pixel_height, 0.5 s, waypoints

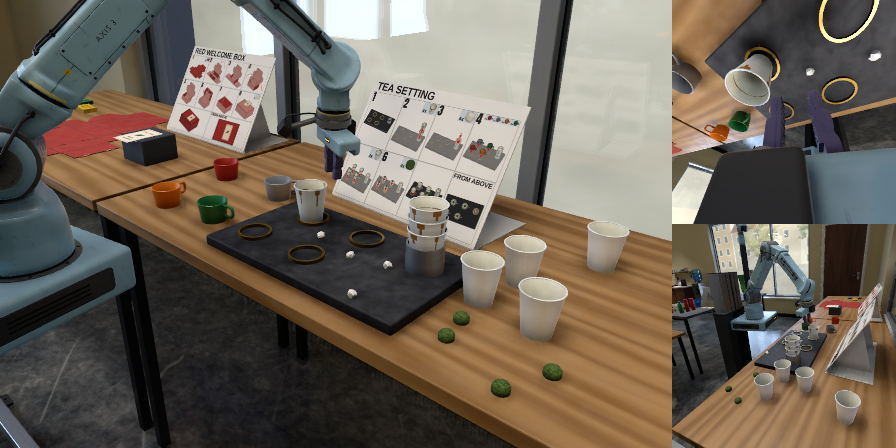R -13 368 1092, -6 99 12, 44 13 -89, 24. Base. Camera 505, 0 41 91, 100 1 0

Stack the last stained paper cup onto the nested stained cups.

R315173111500500500500
